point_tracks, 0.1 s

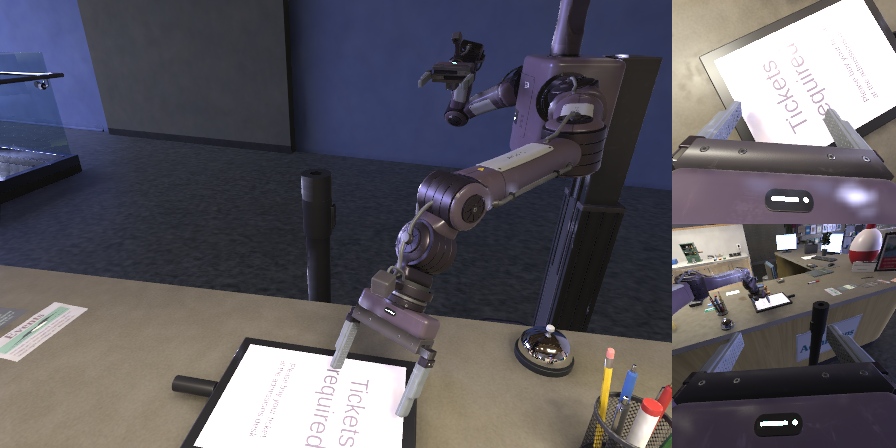R 296 -391 1133, -50 57 -65, -85 -22 47, 110. L 47 224 577, -39 92 0, -72 -30 62, 110. Camera 1363, -1 -91 -42
0: (454.5, 69.1, 1.211)
1: (464.5, 84.3, 1.103)
2: (418.9, 81.6, 1.164)
10: (400.9, 303.1, 0.576)
11: (335.3, 357.7, 0.617)
12: (406.3, 407.8, 0.536)

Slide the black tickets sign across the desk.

0: (454.5, 69.2, 1.211)
1: (464.4, 84.4, 1.103)
2: (418.8, 81.7, 1.164)
10: (400.9, 305.2, 0.578)
11: (335.5, 359.5, 0.619)
12: (406.2, 409.8, 0.537)
